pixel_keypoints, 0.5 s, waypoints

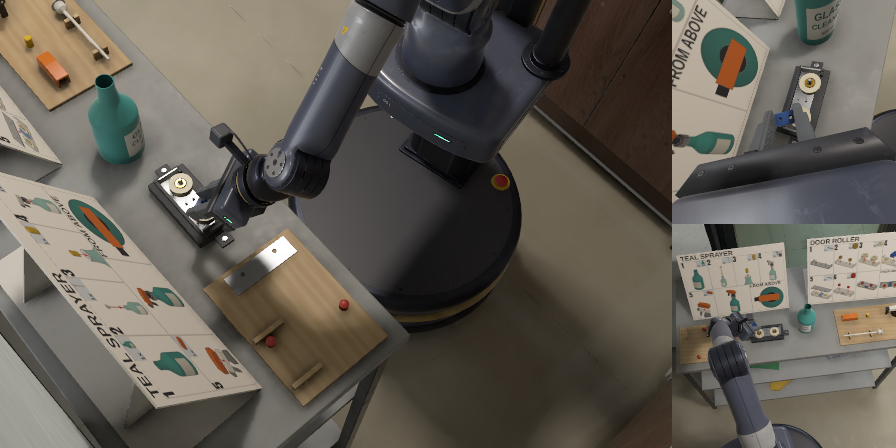R -205 -31 1199, -69 18 70, 31 -80 51, 27. Camera 1917, 8 -48 -88

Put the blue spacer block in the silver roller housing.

R381449513345457533363439524
